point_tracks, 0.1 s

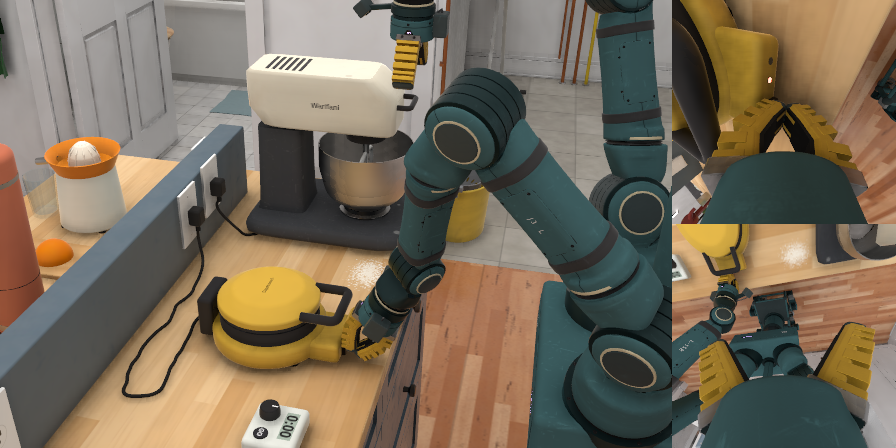R 121 -242 1285, 0 87 49, 26 -48 84, 87. L 37 202 1316, -45 70 55, 85 53 1, 0. Camera 854, 0 -87 -49
0: (412.7, 0.5, 1.226)
1: (403.1, 85.6, 1.240)
2: (415.0, 64.7, 1.330)
10: (391.9, 297.3, 1.250)
11: (362.1, 347.3, 1.316)
12: (351.9, 341.0, 1.316)

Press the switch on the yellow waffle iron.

0: (411.7, 0.7, 1.227)
1: (402.2, 85.7, 1.241)
2: (414.1, 64.9, 1.331)
10: (392.5, 297.5, 1.250)
11: (362.6, 347.5, 1.316)
12: (352.2, 341.0, 1.316)
